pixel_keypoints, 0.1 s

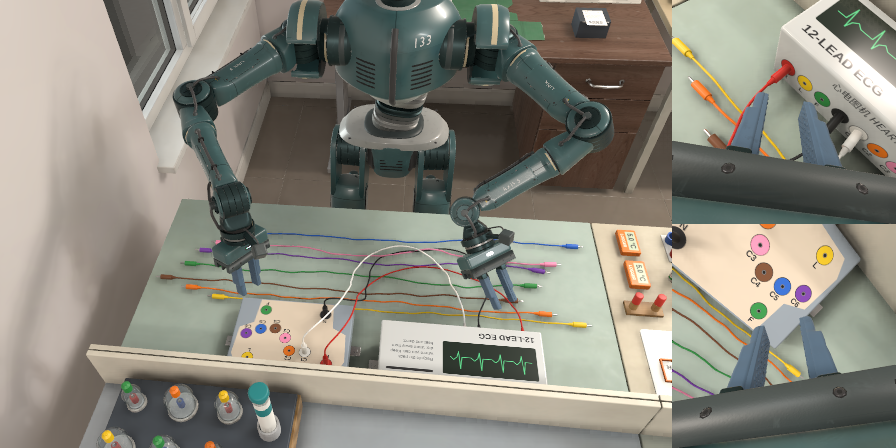R -184 127 1233, 7 83 55, -64 46 -61, 31. L 361 164 1260, 40 92 1, -88 38 -29, 31. Base. Camera 1145, -4 -67 -74

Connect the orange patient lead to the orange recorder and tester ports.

R395515515402567525388586523 L648541497670619500684599505 B500500500
